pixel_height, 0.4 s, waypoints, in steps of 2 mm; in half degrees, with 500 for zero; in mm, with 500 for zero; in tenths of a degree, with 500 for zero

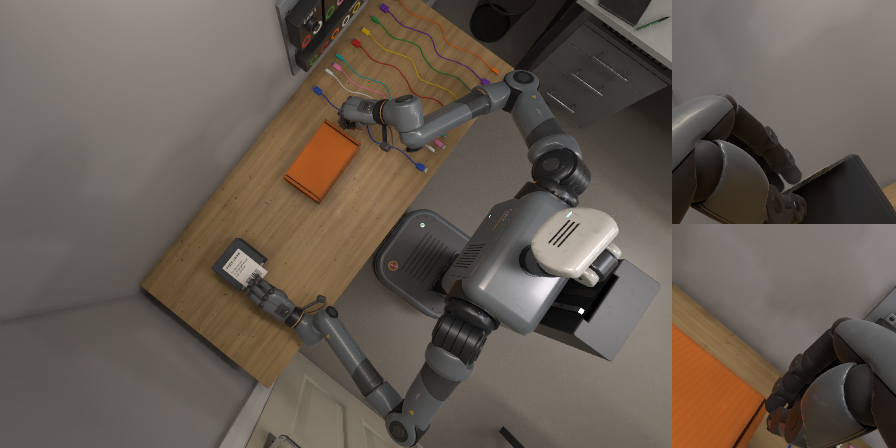R 36 1086 373, -20 98 -2, -88 -17 44, 0, tips 17 42 123, 24 53 124, 6 51 125, -13 52 121. L -228 1171 -77, -68 47 57, 41 88 -25, 9, tips 17 -34 124, 24 -58 125, 6 -60 125, -14 -61 121. Base. Camera 2068, 0 100 8, 100 0 0

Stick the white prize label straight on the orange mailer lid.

R347124491500500500501t501503499i500497499m500499499r500500500 L258280448500500500491t500492500i500504499m500503499r500508500 B500500500
